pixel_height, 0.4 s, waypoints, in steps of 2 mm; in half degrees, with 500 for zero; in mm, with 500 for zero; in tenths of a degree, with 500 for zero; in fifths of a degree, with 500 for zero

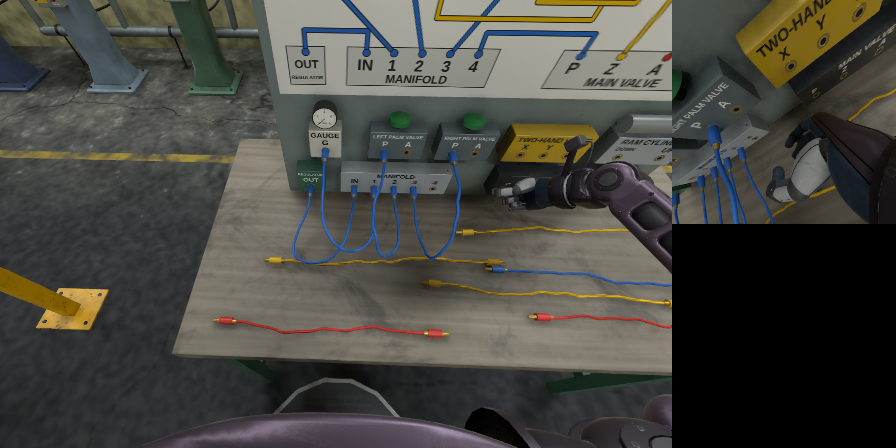R 323 480 403, -88 44 18, 45 66 60, 17, tips 14 19 91, 14 60 91, 5 36 62, -9 34 56, -18 32 51. Base. Head 2 56. Camera 1447, 0 83 56, 100 0 0

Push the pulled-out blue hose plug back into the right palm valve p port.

R495204458529465473501t501499499i500500500m500500501r500500500l501500501 B500500500
